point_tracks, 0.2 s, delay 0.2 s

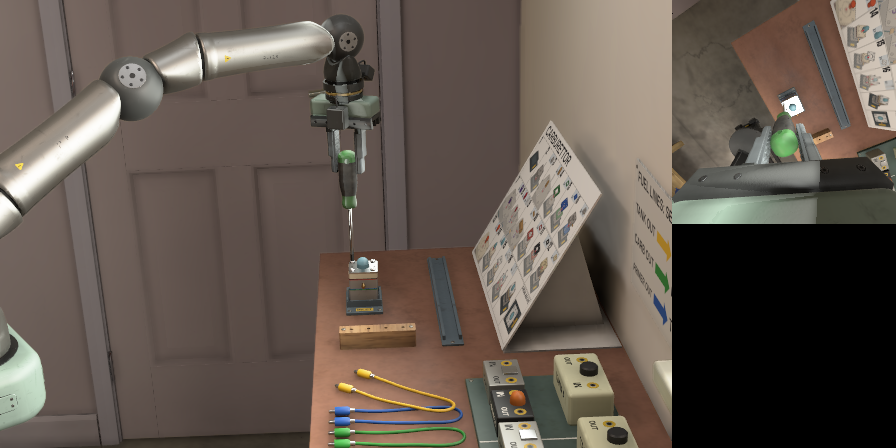R 21 -102 1944, 6 93 36, 93 9 -37, 34. Base. Camera 845, -5 -93 -35
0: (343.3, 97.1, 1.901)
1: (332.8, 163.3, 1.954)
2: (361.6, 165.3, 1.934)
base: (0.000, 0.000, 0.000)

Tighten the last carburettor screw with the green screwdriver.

0: (343.4, 94.6, 1.900)
1: (333.9, 161.3, 1.951)
2: (360.4, 162.6, 1.935)
